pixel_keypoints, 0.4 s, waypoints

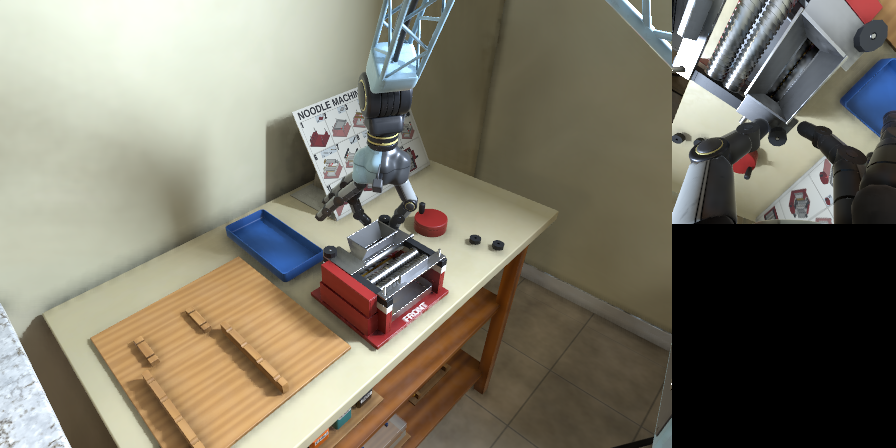R 95 -12 975, 3 81 59, -97 -11 19, 38, tips 0 -33 176, 30 124 157, 0 29 178, -30 124 157. Base. Camera 697, -3 -81 -59

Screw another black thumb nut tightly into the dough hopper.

R549413515559483521535485507t500502500m500499500 B500500500
